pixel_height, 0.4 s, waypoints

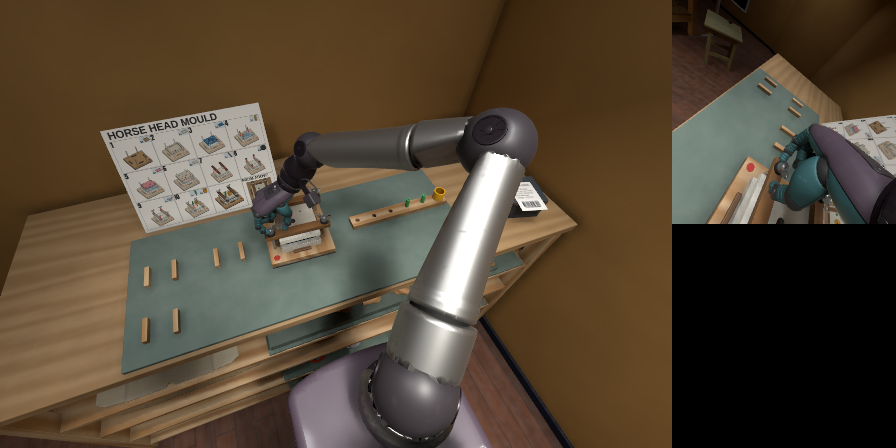R -155 617 473, 0 100 0, -96 0 -30, 18, tips 16 21 124, 16 66 124, 6 43 74, -10 40 66, -22 39 59. Base. Camera 751, 0 78 62, 100 0 0

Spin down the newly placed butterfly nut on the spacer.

R272225133500500500505t500500500i498509502m500500499r500500500l501500499 B500500500
